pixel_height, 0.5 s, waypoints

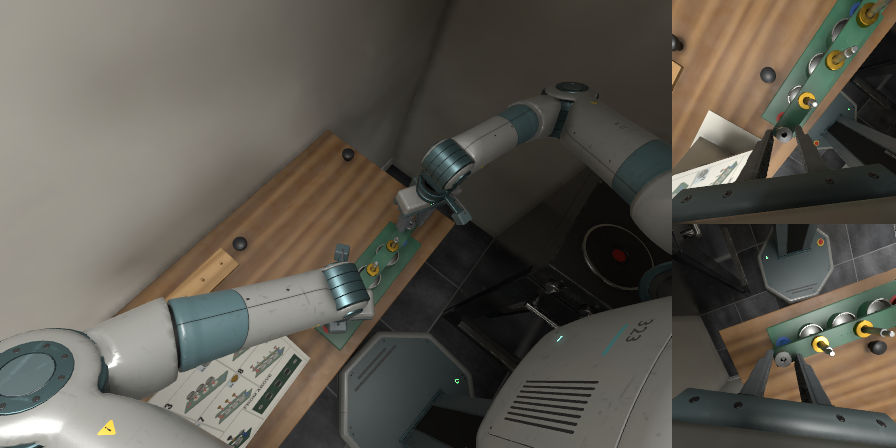R 228 751 348, 0 100 1, -93 0 -37, 40. L 38 751 116, 1 100 0, 100 -1 6, 40. Base. Camera 876, 5 91 41, 100 -6 0

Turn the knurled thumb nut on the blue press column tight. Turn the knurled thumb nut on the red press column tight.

R409222125499356500500 L332318124500356501500 B500500500
